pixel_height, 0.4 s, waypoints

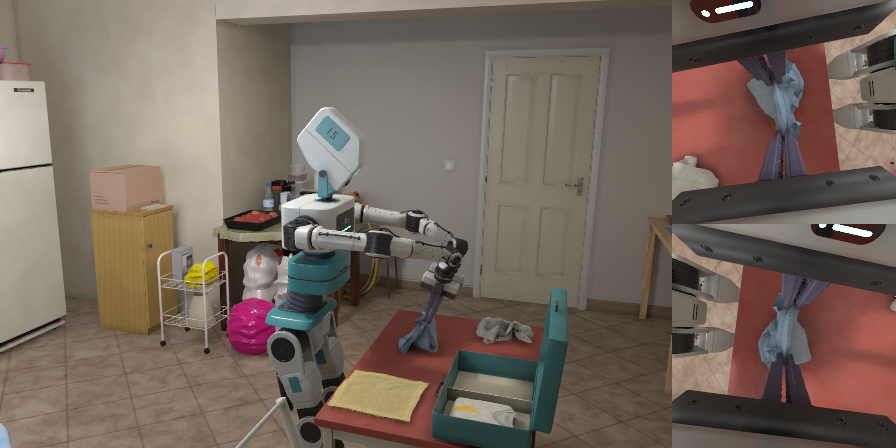R 334 778 2037, -25 95 16, 90 29 -32, 7. L 370 778 2135, -30 95 4, -89 -30 35, 5. Base. Camera 895, 0 21 98, 100 0 0

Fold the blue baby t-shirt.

R429320109499500499501 L435311109500500499497 B500500500
